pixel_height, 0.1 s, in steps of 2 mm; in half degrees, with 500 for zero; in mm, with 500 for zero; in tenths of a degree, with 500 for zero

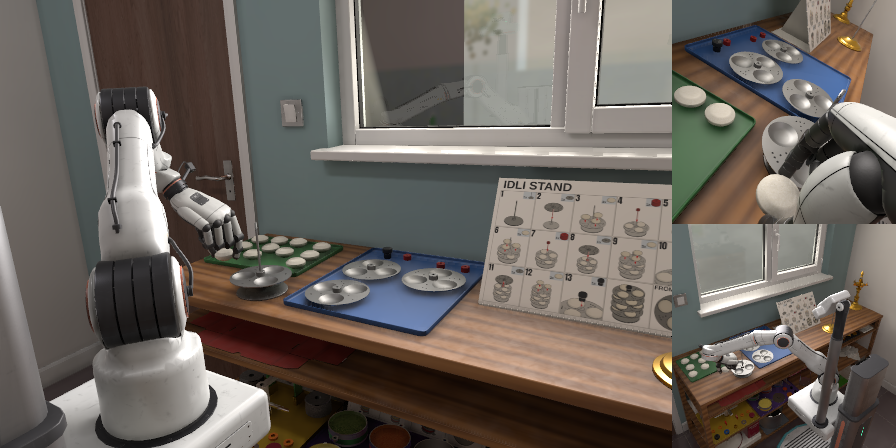R -322 403 1308, 9 97 21, 90 1 -43, 28, tips 22 33 176, 22 101 177, 9 63 94, -14 59 84, -31 58 76. Base. Camera 1312, -1 25 97, 100 6 0

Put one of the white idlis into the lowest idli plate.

R225252458498519501485t500504499i500496499m500500500r499500500l501500500 B500500500
